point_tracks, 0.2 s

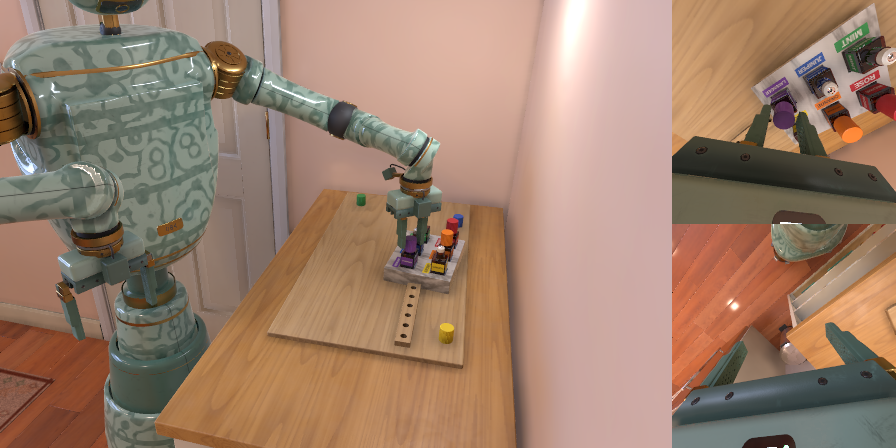R -348 141 821, 0 89 45, 66 -34 67, 110. L 168 37 1161, -1 89 46, 93 -17 34, 36. Base. Camera 1526, 0 -89 -45
0: (100.1, 245.7, 0.766)
1: (74.2, 331.4, 0.777)
2: (152.3, 294.3, 0.864)
10: (414.0, 190.1, 1.106)
11: (420.8, 237.1, 1.170)
12: (398.8, 241.6, 1.151)
base: (0.000, 0.000, 0.000)

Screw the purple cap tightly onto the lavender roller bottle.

0: (100.0, 245.7, 0.766)
1: (74.1, 331.4, 0.777)
2: (152.2, 294.3, 0.864)
10: (413.5, 189.8, 1.106)
11: (416.0, 234.3, 1.180)
12: (403.1, 243.9, 1.141)
